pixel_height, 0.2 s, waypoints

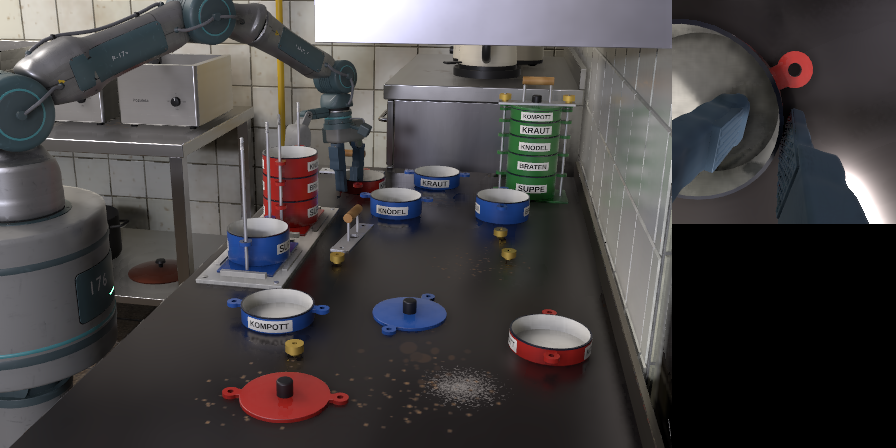R 15 488 1746, 7 99 -10, -78 0 -63, 27. Base. Camera 505, 0 32 95, 100 0 0

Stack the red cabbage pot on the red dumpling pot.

R343186014500500500500 B500500500
